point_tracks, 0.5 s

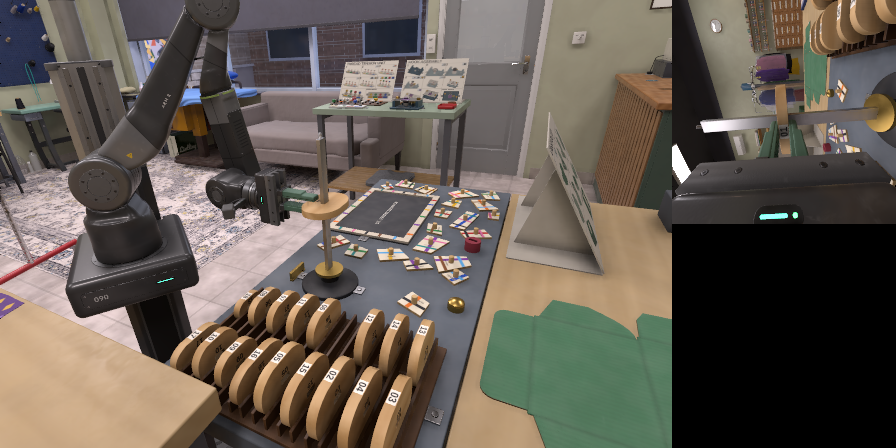R -49 -42 757, 89 16 -44, 4 90 43, 13. Base. Camera 464, -5 -90 -43
0: (262.9, 194.3, 0.809)
1: (310.1, 194.4, 0.750)
2: (311.3, 209.7, 0.764)
base: (0.000, 0.000, 0.000)

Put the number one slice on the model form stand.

0: (268.8, 237.4, 0.853)
1: (314.0, 243.4, 0.797)
2: (314.7, 251.7, 0.805)
